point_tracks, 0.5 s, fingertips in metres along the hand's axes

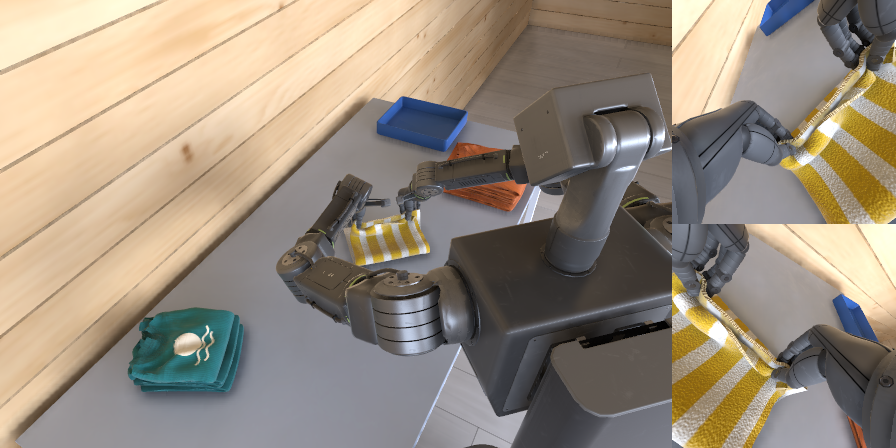R 198 -24 1355, 7 78 62, -32 -57 76, 0, tips 14 33 105, 18 46 106, 3 44 105, -10 39 102, -23 41 92. L 61 0 1340, 5 79 62, 5 62 -79, 0, tips 14 -34 104, 18 -45 106, 4 -42 104, -11 -38 102, -23 -40 92. Base. Camera 981, -5 -73 -68
0: (406.6, 178.4, 1.281)
1: (407.3, 216.3, 1.348)
2: (404.2, 212.4, 1.363)
3 thumb: (0.014, 0.033, 0.105)
4 index: (0.018, 0.046, 0.106)
5 middle: (0.003, 0.044, 0.105)
6 ring: (-0.010, 0.039, 0.102)
7 little: (-0.023, 0.041, 0.092)
10: (356.0, 186.9, 1.266)
11: (357.4, 225.2, 1.333)
12: (356.8, 220.8, 1.348)
13 thumb: (0.014, -0.034, 0.104)
14 index: (0.018, -0.045, 0.106)
15 middle: (0.004, -0.042, 0.104)
16 ring: (-0.011, -0.038, 0.102)
17 little: (-0.023, -0.040, 0.092)
base: (0.000, 0.000, 0.000)

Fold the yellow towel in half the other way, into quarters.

0: (405.8, 179.4, 1.291)
1: (406.6, 217.1, 1.358)
2: (403.5, 213.1, 1.373)
3 thumb: (0.017, 0.065, 0.087)
4 index: (0.016, 0.028, 0.097)
5 middle: (0.004, 0.037, 0.101)
6 ring: (-0.010, 0.040, 0.102)
10: (355.3, 187.9, 1.277)
11: (356.8, 225.8, 1.343)
12: (356.2, 221.4, 1.359)
13 thumb: (0.018, -0.063, 0.087)
14 index: (0.016, -0.026, 0.096)
15 middle: (0.004, -0.037, 0.101)
16 ring: (-0.011, -0.039, 0.103)
